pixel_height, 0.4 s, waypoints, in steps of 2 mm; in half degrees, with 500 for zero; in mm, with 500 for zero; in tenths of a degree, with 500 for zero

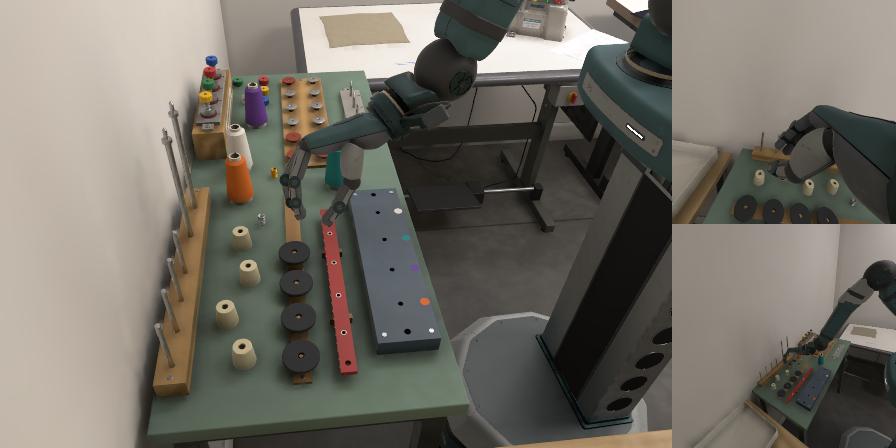R -26 434 505, -24 82 -52, -97 -19 15, 20, tips 15 29 124, 21 64 125, 4 65 125. Base. Camera 1513, 0 67 74, 100 0 0

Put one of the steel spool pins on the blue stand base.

R254220509462533508501t500500500i500501500m500500500 B500500500
